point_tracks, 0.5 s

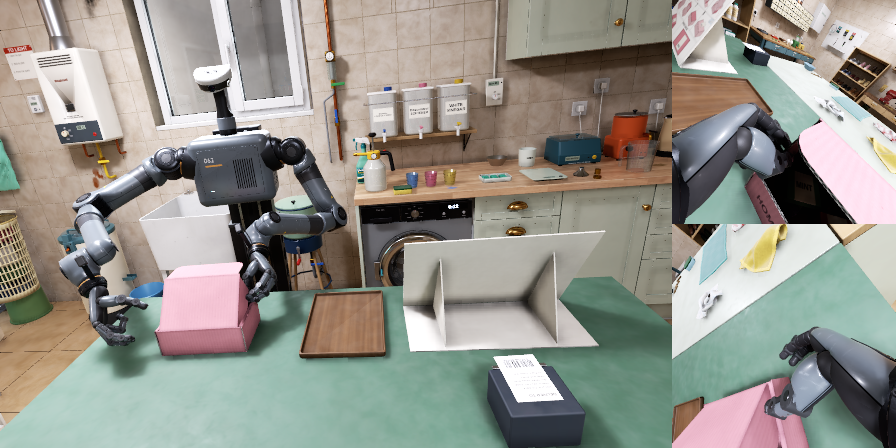R -510 247 946, 96 27 10, -20 88 -44, 65, tips 16 6 124, 27 88 125, 6 88 125, -13 40 67. L -240 193 1018, -42 76 -50, -88 -19 44, 1, tips 17 -40 122, 24 -58 125, 6 -57 124, -14 -43 56. Base. Camera 614, -10 -93 -35
0: (84.6, 309.0, 0.934)
1: (140.5, 304.3, 0.965)
2: (125.9, 337.6, 0.928)
3: (0.016, 0.006, 0.124)
4: (0.027, 0.088, 0.125)
5: (0.006, 0.088, 0.125)
6: (-0.013, 0.040, 0.067)
10: (269.0, 258.3, 1.077)
11: (243.7, 292.8, 1.022)
12: (249.7, 295.0, 1.013)
13: (0.017, -0.040, 0.122)
14: (0.024, -0.058, 0.125)
15: (0.006, -0.057, 0.124)
16: (-0.014, -0.043, 0.056)
base: (0.000, 0.000, 0.000)

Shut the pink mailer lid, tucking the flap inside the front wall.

0: (80.9, 327.2, 0.892)
1: (139.0, 311.1, 0.930)
2: (131.6, 349.0, 0.903)
3: (0.016, 0.005, 0.124)
4: (0.027, 0.089, 0.125)
5: (0.006, 0.089, 0.125)
6: (-0.013, 0.040, 0.066)
10: (268.9, 258.6, 1.077)
11: (243.4, 293.1, 1.022)
12: (249.1, 295.2, 1.013)
13: (0.018, -0.052, 0.117)
14: (0.024, -0.047, 0.120)
15: (0.006, -0.051, 0.121)
16: (-0.013, -0.042, 0.056)
